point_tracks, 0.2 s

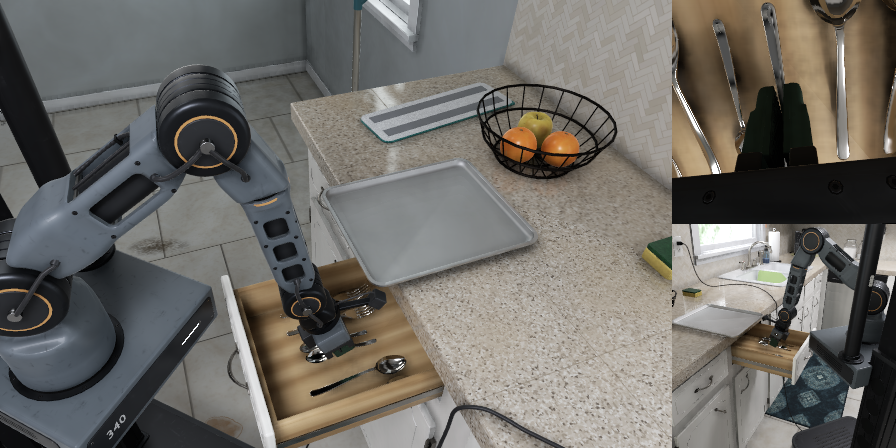R 11 221 956, 35 62 70, 35 61 -71, 5. Camera 1594, 1 -73 -68
0: (316.5, 310.5, 0.871)
1: (338.4, 338.3, 0.965)
2: (343.2, 348.8, 0.947)

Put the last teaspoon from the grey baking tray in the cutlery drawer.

0: (317.2, 320.0, 0.891)
1: (338.7, 346.1, 0.984)
2: (343.5, 356.8, 0.966)
